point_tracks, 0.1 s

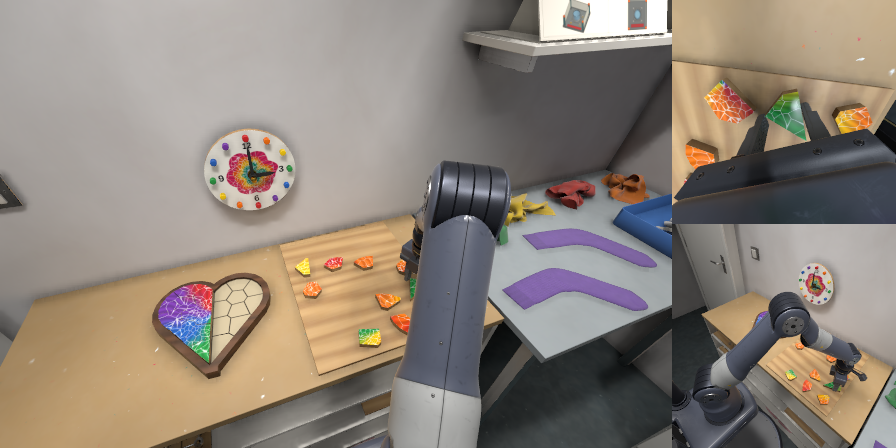R 232 167 871, 0 78 62, 69 45 -57, 48. Base. Camera 710, 0 -78 -63
0: (423.1, 250.9, 0.796)
1: (405.7, 274.7, 0.890)
2: (425.7, 288.0, 0.851)
base: (0.000, 0.000, 0.000)

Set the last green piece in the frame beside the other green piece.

0: (423.3, 250.4, 0.794)
1: (407.2, 275.1, 0.886)
2: (424.4, 286.6, 0.852)
